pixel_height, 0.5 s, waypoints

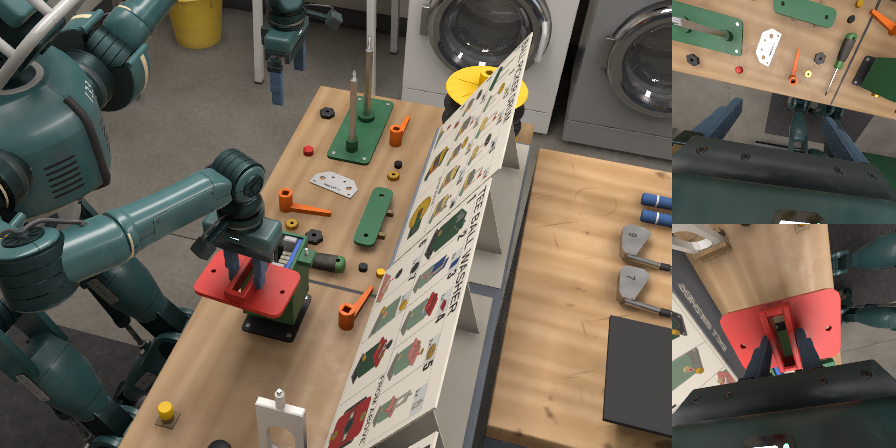R -130 925 839, 0 100 0, -93 0 37, 33. L -80 838 1256, 0 100 0, -29 0 -96, 110. Base. Camera 1137, 1 69 72, 100 -1 0

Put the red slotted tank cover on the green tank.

R256241243500490500467 L288080299 B500500500
